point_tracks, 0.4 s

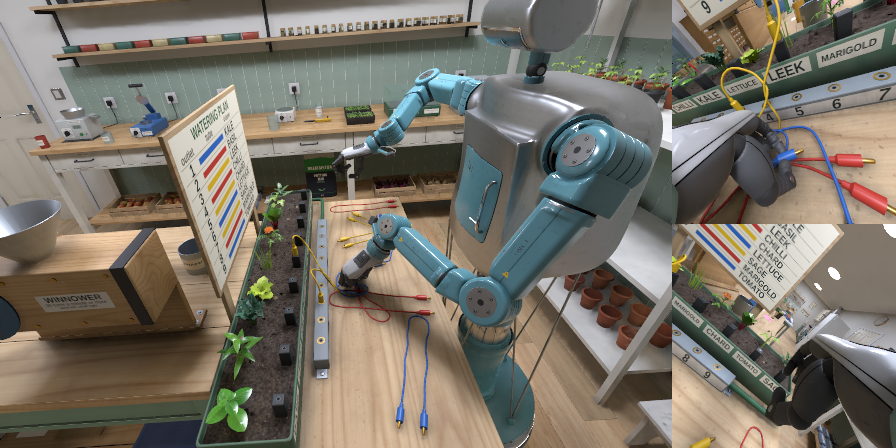R 29 -166 1140, -30 81 51, -95 -23 -19, 12, tips 17 28 106, 18 66 108, 6 44 74. L 54 172 932, 1 67 74, 85 -40 34, 1, tips 15 -35 106, 18 -57 109, 6 -46 61. Base. Camera 652, -7 -84 -54
0: (354.3, 145.1, 1.079)
1: (347.5, 177.6, 1.143)
2: (339.0, 175.3, 1.137)
3: (0.017, 0.028, 0.106)
4: (0.018, 0.066, 0.108)
5: (0.006, 0.044, 0.074)
10: (354.8, 257.8, 0.843)
11: (356.5, 280.3, 0.936)
12: (350.4, 283.7, 0.928)
13: (0.015, -0.035, 0.106)
14: (0.018, -0.057, 0.109)
15: (0.006, -0.046, 0.061)
base: (0.000, 0.000, 0.000)

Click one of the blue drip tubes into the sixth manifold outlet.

0: (354.3, 145.1, 1.079)
1: (347.5, 177.6, 1.143)
2: (338.9, 175.3, 1.137)
3: (0.017, 0.027, 0.107)
10: (353.5, 256.1, 0.855)
11: (355.5, 278.3, 0.948)
12: (349.0, 281.9, 0.940)
13: (0.018, -0.031, 0.107)
14: (0.018, -0.062, 0.107)
15: (0.006, -0.044, 0.071)
